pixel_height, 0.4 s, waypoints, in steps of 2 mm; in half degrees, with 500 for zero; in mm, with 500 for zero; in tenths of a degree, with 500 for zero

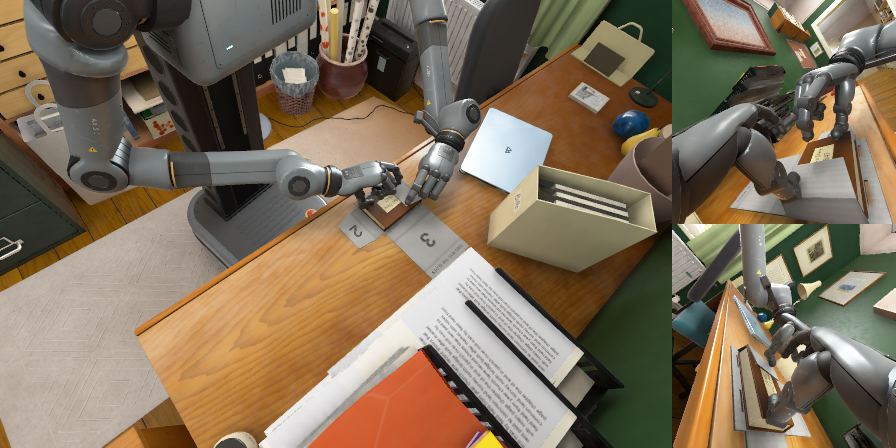R 168 662 439, 65 75 -10, 74 -59 33, 38, tips 18 10 115, 27 86 118, 6 44 75, -13 41 66. L 230 655 428, -35 78 -53, 25 62 75, 40, tips 17 -8 117, 27 -85 119, 6 -44 75, -13 -40 67. Base. Camera 1378, 7 88 47, 100 -8 0

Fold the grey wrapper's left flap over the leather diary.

R382196352502501500515t508485500i500500500m500500500r500500500 L409201354501500500503t500503501i500500500m500500500r500499499 B500500500
